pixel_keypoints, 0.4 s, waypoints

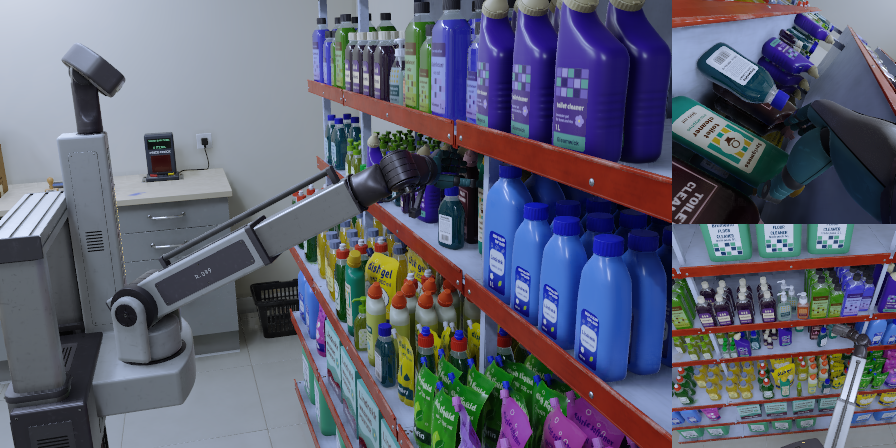R 302 -101 1518, 97 10 22, -19 -25 95, 93, tips 15 -7 123, 21 101 120, 4 104 123, -13 102 119, -29 100 99. Base. Camera 832, -4 -96 -27

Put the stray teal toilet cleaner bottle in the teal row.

R584424504642439502627426497t500505500i500499501m500496501r500499500l500498501 B500500500
